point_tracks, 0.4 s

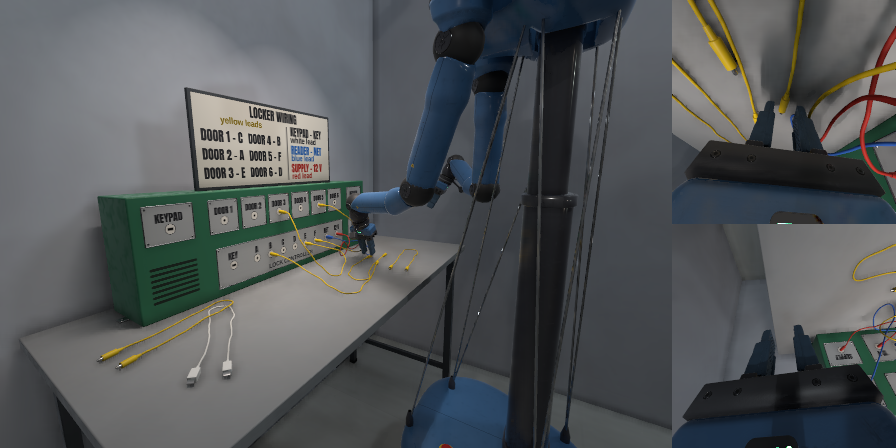R 461 -93 1491, -40 84 36, -45 16 -88, 29. L 134 110 1266, 26 85 46, -79 -8 61, 28. Base. Camera 1157, -2 -99 -17
0: (443.0, 181.8, 1.448)
1: (431.0, 203.4, 1.512)
2: (429.2, 204.4, 1.470)
10: (360.9, 225.1, 1.211)
11: (362.5, 248.9, 1.280)
12: (372.5, 250.6, 1.251)
base: (0.000, 0.000, 0.000)

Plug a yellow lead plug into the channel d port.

0: (443.0, 181.8, 1.448)
1: (431.0, 203.3, 1.512)
2: (429.1, 204.4, 1.470)
10: (361.0, 229.4, 1.211)
11: (362.5, 253.1, 1.281)
12: (372.5, 254.8, 1.251)
